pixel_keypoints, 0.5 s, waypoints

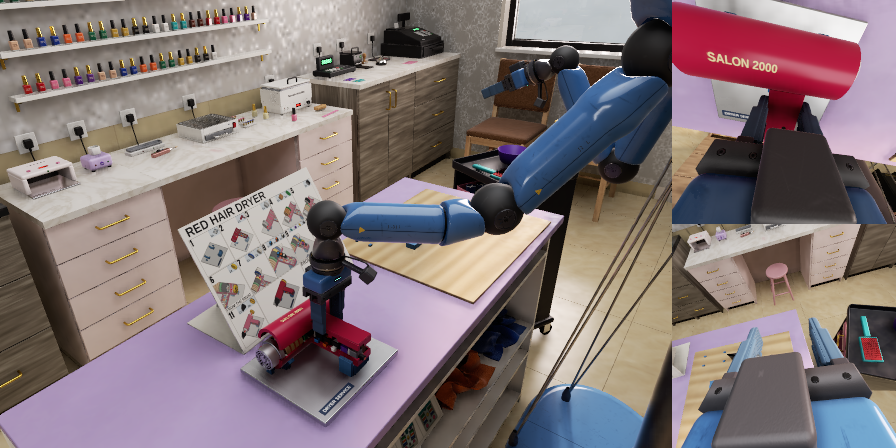R 479 -406 1500, -61 16 78, 70 -35 62, 68. L -16 197 1003, 0 91 41, 63 -32 71, 43. Base. Camera 730, -4 -89 -46

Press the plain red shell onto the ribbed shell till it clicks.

R691277500 L491571505499639500482656507 B500500500
